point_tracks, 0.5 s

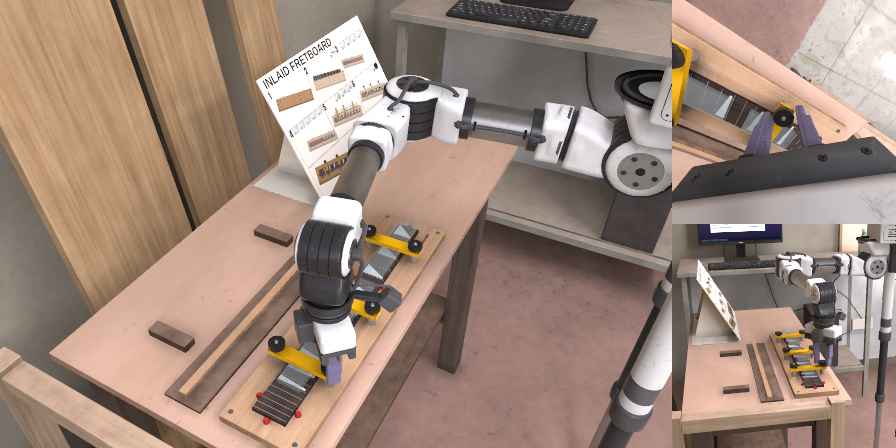R -9 206 858, 2 79 62, 26 59 -76, 32. Base. Camera 753, -2 -79 -62
0: (326.8, 306.6, 0.784)
1: (324.3, 350.3, 0.878)
2: (333.4, 378.1, 0.838)
base: (0.000, 0.000, 0.000)

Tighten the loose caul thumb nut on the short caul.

0: (326.4, 306.5, 0.784)
1: (336.4, 356.7, 0.868)
2: (320.5, 371.0, 0.848)
